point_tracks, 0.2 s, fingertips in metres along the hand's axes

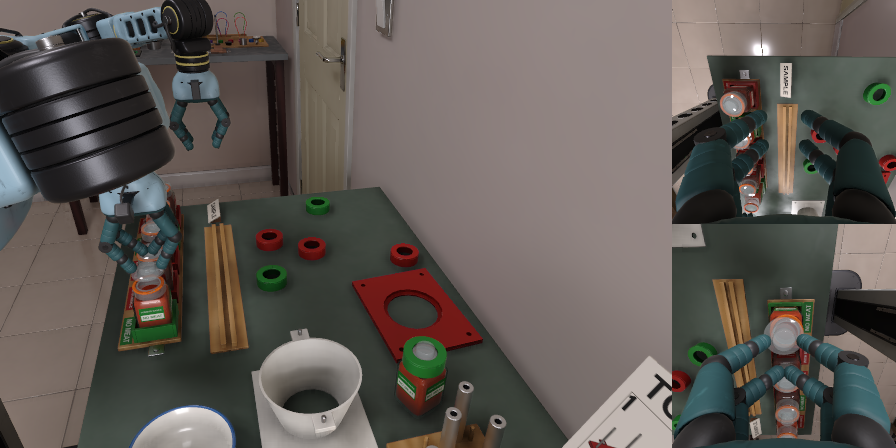R -276 46 719, -1 87 50, -97 11 -21, 26, tips 19 -21 131, 19 21 131, -19 7 127, -19 -7 127. L -262 -167 967, -2 86 51, 97 -11 22, 34, tips 19 25 131, 19 -25 131, -19 -25 131, -19 25 131. Base. Camera 538, 2 -86 -51
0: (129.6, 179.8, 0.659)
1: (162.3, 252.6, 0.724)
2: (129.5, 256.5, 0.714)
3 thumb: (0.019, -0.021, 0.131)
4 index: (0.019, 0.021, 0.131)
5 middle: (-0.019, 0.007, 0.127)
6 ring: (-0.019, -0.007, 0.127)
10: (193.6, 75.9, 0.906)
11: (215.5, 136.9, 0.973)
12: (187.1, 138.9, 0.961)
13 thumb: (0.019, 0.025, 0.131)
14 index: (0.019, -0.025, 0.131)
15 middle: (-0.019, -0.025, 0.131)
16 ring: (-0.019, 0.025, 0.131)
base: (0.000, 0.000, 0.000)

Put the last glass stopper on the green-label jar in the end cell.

0: (128.4, 180.3, 0.663)
1: (155.5, 252.9, 0.727)
2: (133.5, 255.5, 0.721)
3 thumb: (0.019, -0.011, 0.128)
4 index: (0.019, 0.004, 0.125)
5 middle: (-0.019, 0.006, 0.126)
6 ring: (-0.019, -0.006, 0.126)
10: (193.6, 75.9, 0.906)
11: (215.7, 136.9, 0.972)
12: (187.0, 138.9, 0.960)
